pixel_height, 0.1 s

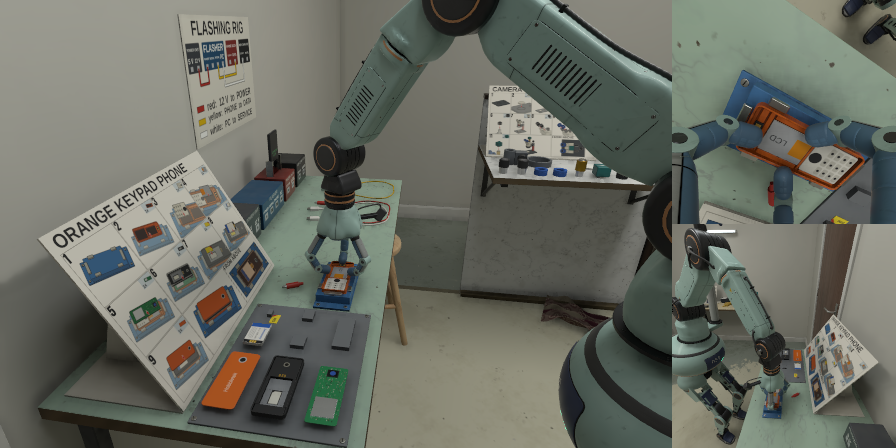R 4 469 802, 0 100 0, -18 0 -98, 42, tips 0 -29 133, 25 14 133, -25 14 133. Base. Camera 496, 0 41 91, 100 1 0

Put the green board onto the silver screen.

R339267033500500500501t500500500i500500500m500500500 B500500500
